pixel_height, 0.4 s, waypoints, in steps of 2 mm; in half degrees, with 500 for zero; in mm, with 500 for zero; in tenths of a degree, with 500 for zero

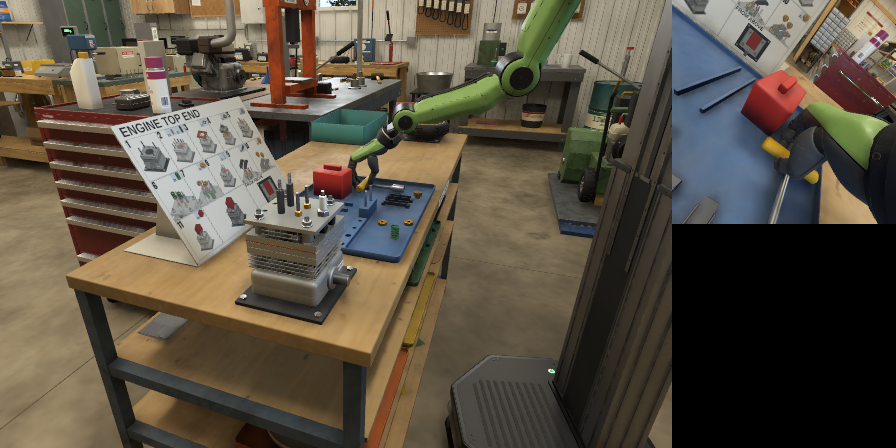R 73 401 1147, -2 100 1, -96 -2 29, 14, tips 14 32 124, 21 62 125, 5 62 125, -12 60 121. Base. Camera 1240, 0 42 91, 100 1 0

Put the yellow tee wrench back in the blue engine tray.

R361184419500500500509t500495500i500505500m500505500r500505500
